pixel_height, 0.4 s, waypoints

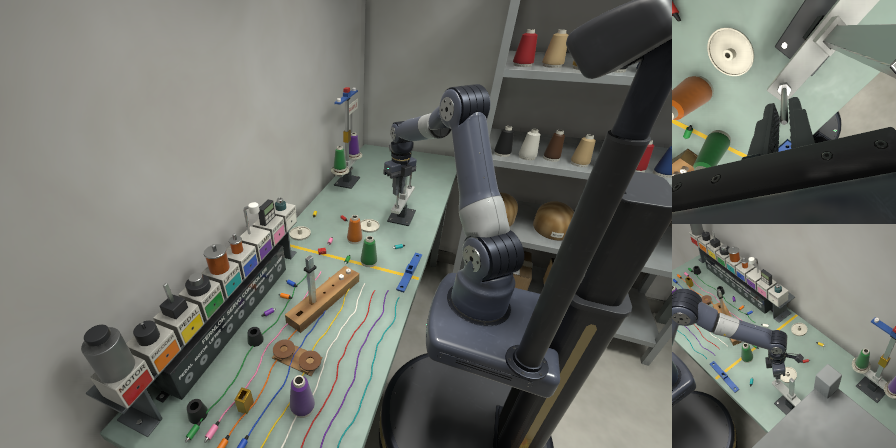R 213 665 1169, 0 100 -1, 86 0 51, 14. Base. Camera 830, -1 57 82, 100 2 0

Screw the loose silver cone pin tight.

R397190165501465501500 B500499500
